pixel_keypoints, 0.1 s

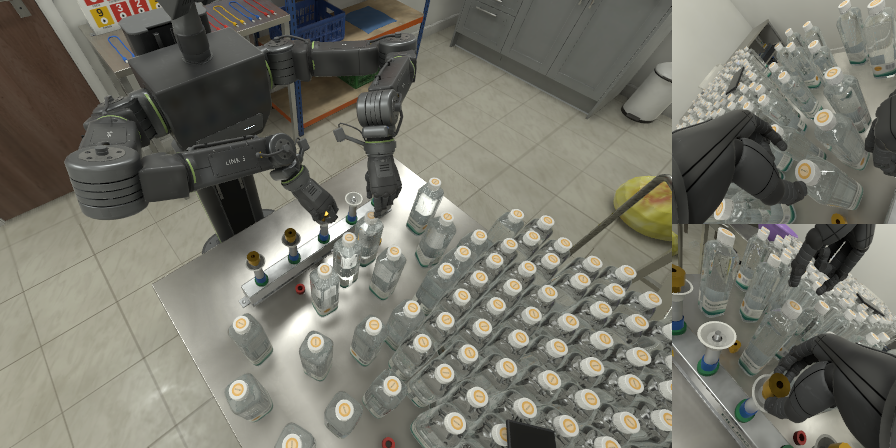R -31 -27 811, 5 47 88, 81 49 -31, 24, tips 13 20 105, 20 57 105, 5 57 105, -9 35 47, -18 35 43. L 82 -43 733, -5 57 82, -22 -81 55, 27, tips 13 -12 104, 13 -66 105, 5 -37 62, -8 -34 55, -18 -32 50. Base. Camera 823, 3 -57 -82

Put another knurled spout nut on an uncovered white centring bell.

R472433441470471451488488446t500494499i500505500m500506500r500500501l500500501 L544413498534460496539481501t500495500i500506500m500500499r499500500l500499500 B500500500
